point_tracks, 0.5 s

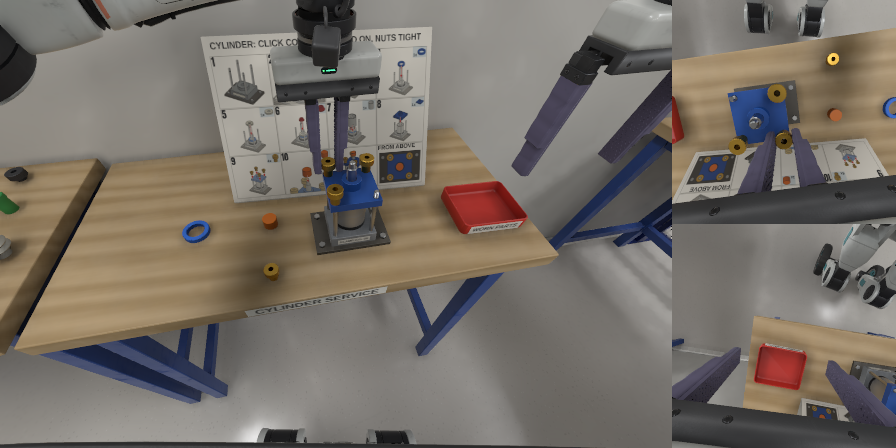R 316 -90 370, 0 64 77, -98 15 -13, 128. L -13 -100 451, 0 64 77, -98 15 -13, 24. Base. Head 0 50. Camera 424, 0 -64 -77
0: (646.3, 58.5, 0.278)
1: (615.1, 150.0, 0.380)
2: (519.9, 163.2, 0.360)
10: (325.2, 87.7, 0.359)
11: (313.7, 163.6, 0.448)
12: (340.1, 160.5, 0.454)
base: (0.000, 0.000, 0.000)
head: (0.009, 0.878)

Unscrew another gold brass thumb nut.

10: (325.2, 87.8, 0.359)
11: (322.1, 164.4, 0.447)
12: (332.0, 159.9, 0.455)
